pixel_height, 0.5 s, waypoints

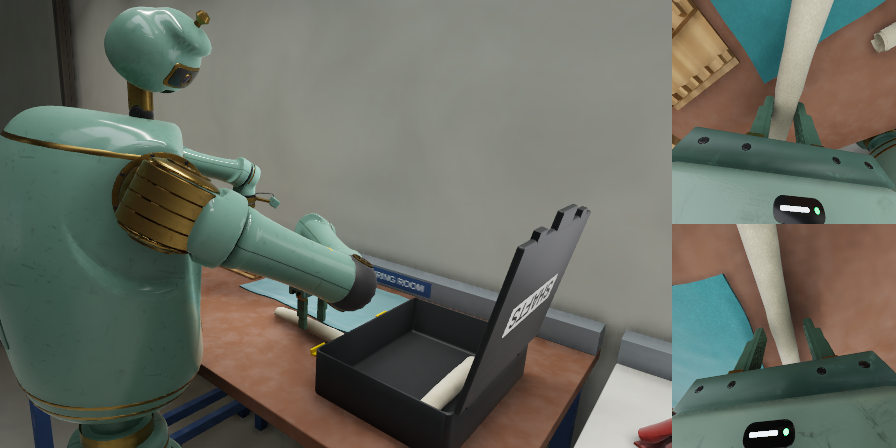R -34 476 988, 0 100 -1, -65 0 -76, 52. L -240 383 1211, 0 100 0, 8 0 -100, 28. Base. Camera 509, 1 24 97, 100 -4 0

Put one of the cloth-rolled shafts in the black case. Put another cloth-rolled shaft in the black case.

R311324020500500500492 L242248128500500500490 B500500500
